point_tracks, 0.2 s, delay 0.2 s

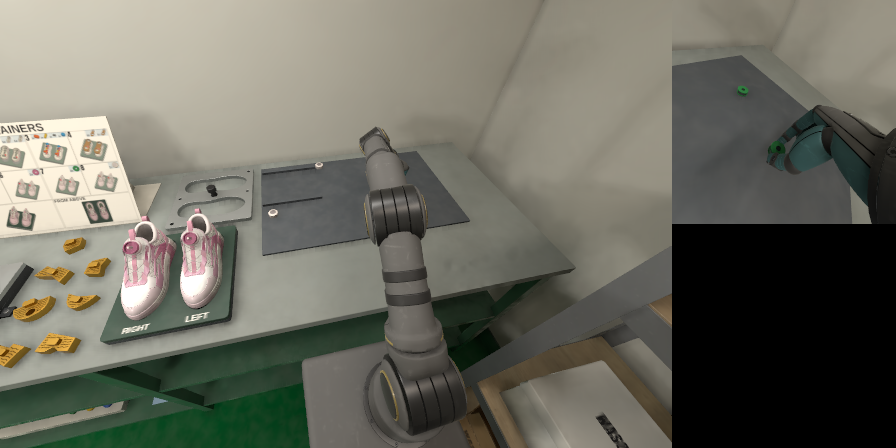R 187 -142 822, -6 50 86, 97 -19 17, 7, tips 13 25 104, 13 51 105, 6 37 56. Base. Head -12 48. Camera 1390, 0 -67 -74
0: (402.0, 152.8, 0.719)
1: (387.8, 180.5, 0.820)
2: (395.3, 179.3, 0.825)
3: (0.013, 0.025, 0.104)
4: (0.013, 0.051, 0.105)
5: (0.006, 0.037, 0.056)
base: (0.000, 0.000, 0.000)
head: (-0.209, 0.839)

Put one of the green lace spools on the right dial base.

0: (380.5, 148.9, 0.710)
1: (370.6, 176.9, 0.813)
2: (376.1, 175.3, 0.817)
3: (0.014, 0.029, 0.103)
4: (0.013, 0.047, 0.104)
5: (0.006, 0.037, 0.057)
